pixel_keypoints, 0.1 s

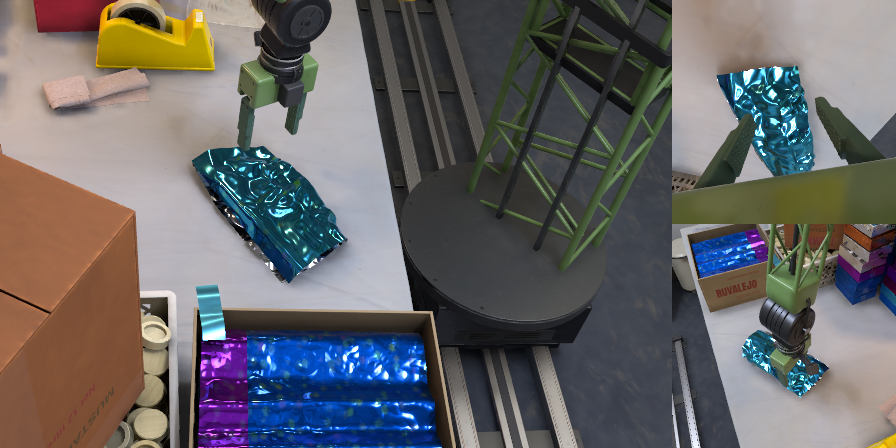R -107 -140 1447, -18 68 71, 79 -33 52, 79. Base. Camera 1821, 13 -66 -74

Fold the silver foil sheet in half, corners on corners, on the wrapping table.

R445305480408411482463379483 B500500500
